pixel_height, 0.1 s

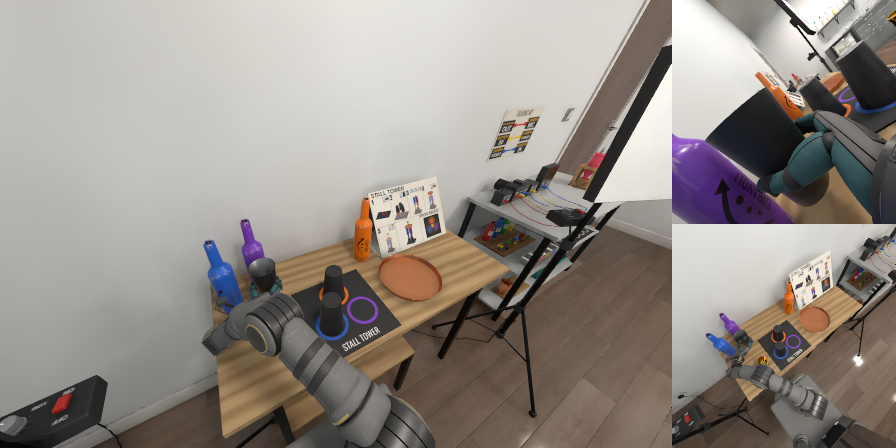R -240 596 531, -12 0 99, 99 0 12, 61, tips 12 2 104, 18 76 105, 4 75 105. Base. Camera 706, 0 56 83, 100 0 0

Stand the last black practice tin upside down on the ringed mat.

R268271148492493487485t503543491i498471496m500483497
